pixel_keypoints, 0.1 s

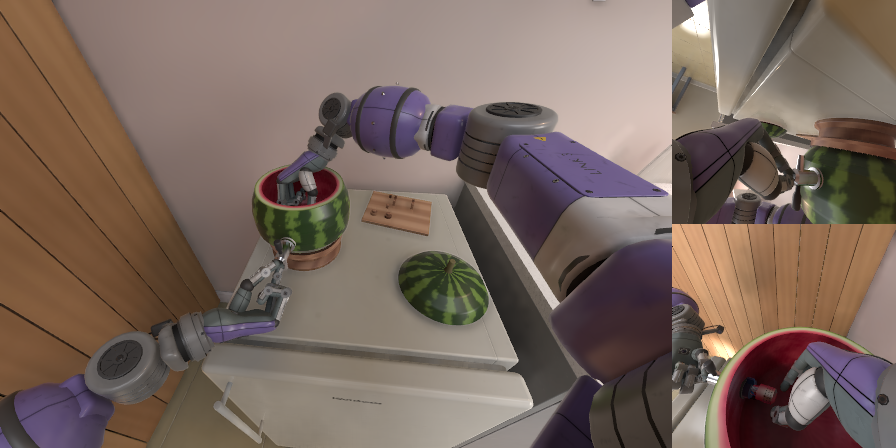R -82 -19 531, 7 98 16, -97 3 23, 14, tips 15 26 124, 15 66 125, 7 44 73, -10 41 66. L -101 81 431, 41 -81 41, -77 -55 -33, 0, tips 14 -37 123, 18 -48 124, 6 -44 68, -10 -41 61. Base. Head -33 41. Camera 452, 0 -76 -66

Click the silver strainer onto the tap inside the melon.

R456402500468485502456486499t500504500i500495500m500500501r500500500 L404667501436560499448572503t500496498i500500499m500500500r500500499 B500500500
